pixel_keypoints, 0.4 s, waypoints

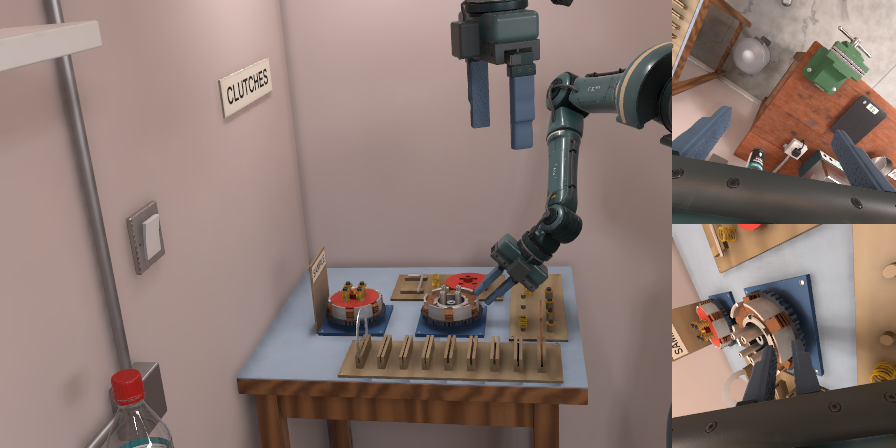R 300 141 1614, -62 68 39, 75 66 6, 18. L 175 -105 861, 9 95 31, 18 29 -94, 110. Base. Camera 724, -9 -95 -31

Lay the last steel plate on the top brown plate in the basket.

R663518480618578482637596481 L658181500 B500500500
